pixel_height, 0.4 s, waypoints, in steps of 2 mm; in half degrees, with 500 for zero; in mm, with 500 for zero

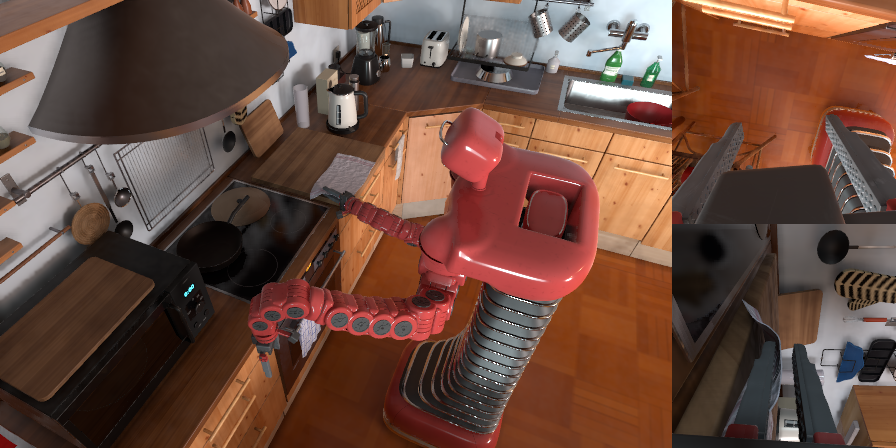R -81 1240 1494, -74 5 67, 3 -99 10, 16. L -221 1186 668, -1 100 0, 16 0 99, 80. Camera 2206, -2 69 72, 100 3 0

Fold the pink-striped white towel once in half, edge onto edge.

R324194480507490493544 L272358510
